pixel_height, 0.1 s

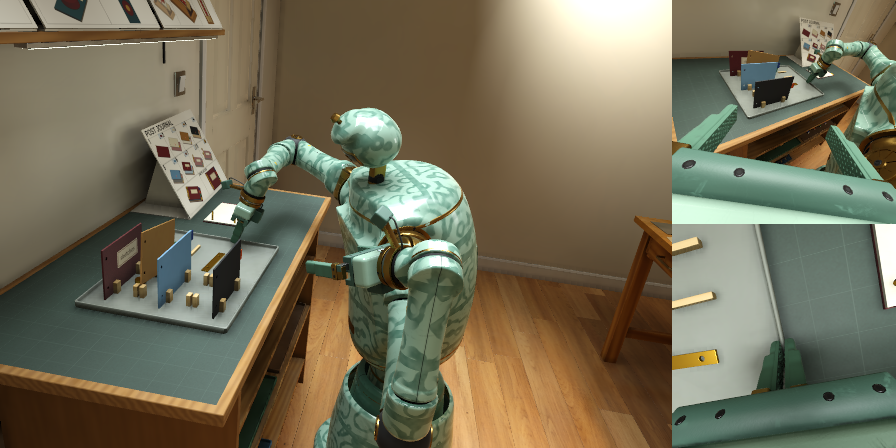R -223 613 1366, -30 95 5, 15 0 99, 5. L 47 387 816, -63 32 71, 75 -1 66, 110. Base. Camera 632, 4 37 93, 99 -11 0

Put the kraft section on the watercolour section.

R235237020500499500495 L338258245 B500500500
